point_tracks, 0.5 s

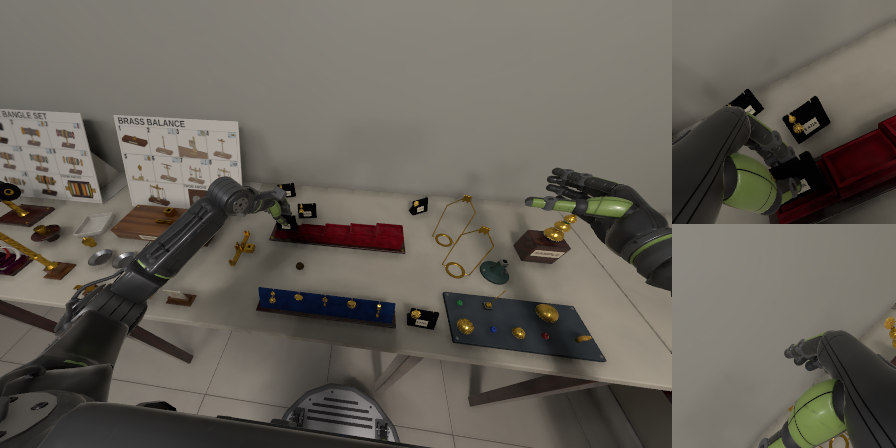R 367 -63 389, -62 -42 66, 77 -47 43, 96, tips 15 -12 123, 21 106 124, 4 106 125, -13 107 122, -28 104 102. L -153 -16 681, 25 64 73, -11 76 -64, 4, tips 15 -35 125, 24 -53 126, 6 -55 125, -10 -43 56, -22 -41 51. Base. Camera 552, 0 -68 -73
0: (654.9, 213.7, 0.309)
1: (533.4, 201.0, 0.364)
2: (557.9, 174.3, 0.414)
3: (0.015, -0.012, 0.123)
4: (0.021, 0.106, 0.124)
5: (0.004, 0.106, 0.125)
6: (-0.013, 0.107, 0.122)
7: (-0.028, 0.104, 0.102)
10: (266.2, 188.1, 0.593)
11: (283.8, 220.9, 0.673)
12: (285.8, 214.9, 0.688)
13: (0.015, -0.035, 0.125)
14: (0.024, -0.053, 0.126)
15: (0.006, -0.055, 0.125)
16: (-0.010, -0.043, 0.056)
17: (-0.022, -0.041, 0.051)
base: (0.000, 0.000, 0.000)

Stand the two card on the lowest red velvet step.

0: (655.0, 213.8, 0.309)
1: (533.5, 201.1, 0.364)
2: (558.0, 174.4, 0.414)
10: (266.9, 190.6, 0.599)
11: (284.4, 222.3, 0.680)
12: (286.0, 217.4, 0.693)
13: (0.017, -0.048, 0.121)
14: (0.023, -0.047, 0.123)
15: (0.006, -0.050, 0.123)
16: (-0.011, -0.043, 0.056)
